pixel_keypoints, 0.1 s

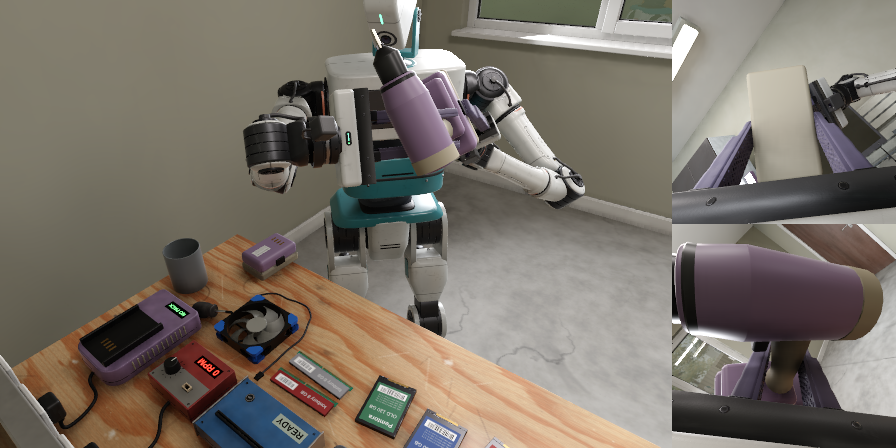R 161 -136 677, 98 -12 16, 10 99 13, 34. L 178 -172 785, -47 -7 -88, -83 38 42, 76. Camera 693, -4 -84 -54

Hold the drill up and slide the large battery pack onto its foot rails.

R530365500610344505610365498 L618361498578350494625314500
